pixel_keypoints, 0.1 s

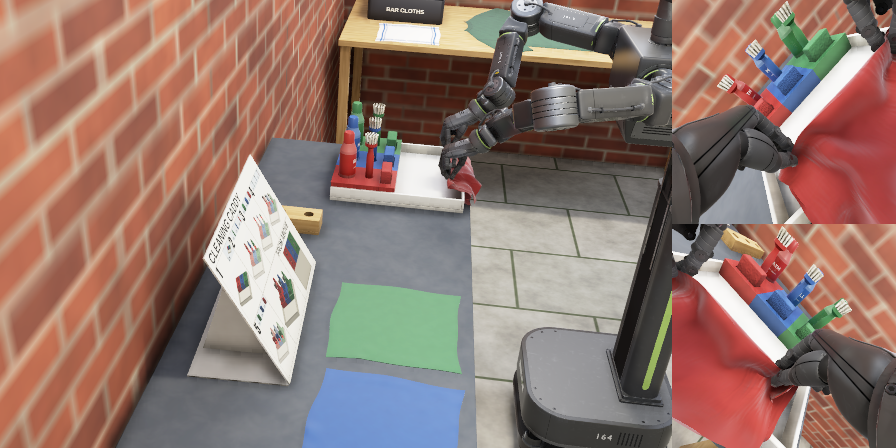R 323 -217 2248, -17 85 50, -98 -13 -11, 0, tips 13 35 106, 21 43 106, 6 45 108, -9 36 47, -18 35 43. L 299 -132 2098, -18 85 50, 94 29 -16, 0, tips 12 -30 106, 19 -41 105, 5 -41 106, -8 -36 47, -18 -36 43. Base. Camera 996, 4 -87 -50

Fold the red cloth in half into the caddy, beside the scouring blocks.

R614331503605388503598386503t504537482i494484492m497481488r500500500l501499501 L614367503603428503596425503t505465482i496515492m498516490r500501500l501501500 B500500500
